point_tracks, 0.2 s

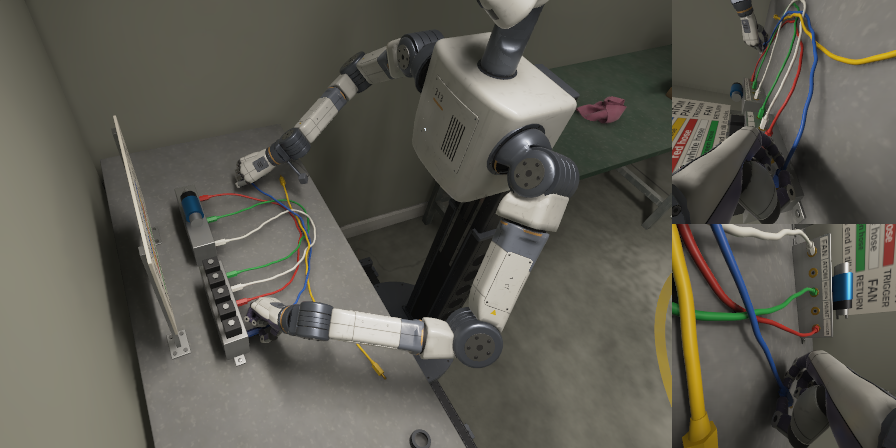R -287 -142 1424, -53 12 84, -69 51 -51, 2, tips 18 34 106, 20 58 107, 6 44 69, -10 40 62, -21 40 55. L -187 254 1065, -57 68 46, 41 72 -56, 0, tips 18 -37 105, 19 -54 107, 7 -45 62, -10 -42 56, -22 -42 50. Base. Camera 1026, 9 -64 -76
0: (258.5, 169.3, 1.324)
1: (246.3, 176.2, 1.430)
2: (240.8, 179.4, 1.418)
3: (0.018, 0.034, 0.106)
4: (0.020, 0.058, 0.107)
5: (0.006, 0.044, 0.069)
6: (-0.010, 0.040, 0.062)
7: (-0.021, 0.040, 0.055)
10: (282.1, 300.3, 1.011)
11: (256.9, 334.7, 1.060)
12: (254.2, 327.4, 1.071)
13: (0.018, -0.037, 0.105)
14: (0.019, -0.054, 0.107)
15: (0.007, -0.045, 0.062)
16: (-0.010, -0.042, 0.056)
17: (-0.022, -0.042, 0.050)
base: (0.000, 0.000, 0.000)

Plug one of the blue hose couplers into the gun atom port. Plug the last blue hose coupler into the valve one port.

0: (258.3, 164.9, 1.311)
1: (245.8, 172.4, 1.416)
2: (240.7, 175.3, 1.406)
3: (0.018, 0.041, 0.103)
4: (0.020, 0.050, 0.103)
5: (0.006, 0.044, 0.066)
6: (-0.010, 0.040, 0.059)
7: (-0.021, 0.040, 0.053)
10: (280.7, 300.5, 1.009)
11: (255.4, 335.1, 1.058)
12: (252.7, 327.8, 1.069)
13: (0.021, -0.055, 0.095)
14: (0.023, -0.037, 0.096)
15: (0.007, -0.044, 0.063)
17: (-0.021, -0.042, 0.050)
